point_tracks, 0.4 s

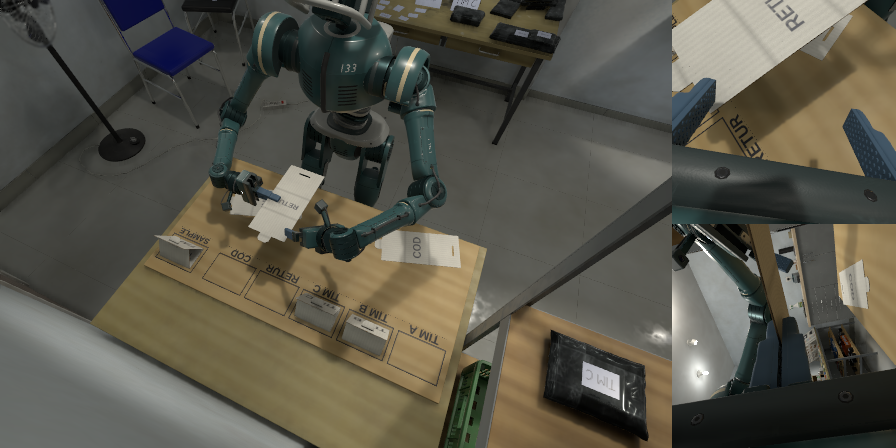R -182 -76 1048, 90 37 -24, 0 53 85, 1. L -79 16 972, -47 -14 87, 88 -11 46, 110. Base. Camera 1050, 0 -52 -85
0: (242.4, 184.6, 1.076)
1: (274.8, 196.2, 1.039)
2: (275.8, 200.2, 1.057)
10: (326.0, 236.3, 0.868)
11: (327.4, 226.1, 1.002)
12: (285.1, 231.6, 0.943)
base: (0.000, 0.000, 0.000)

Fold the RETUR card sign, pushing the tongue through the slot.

0: (237.9, 186.0, 1.055)
1: (270.9, 197.9, 1.018)
2: (271.9, 201.8, 1.035)
10: (343.7, 236.9, 0.968)
11: (321.9, 207.2, 1.051)
12: (296.0, 235.6, 0.982)
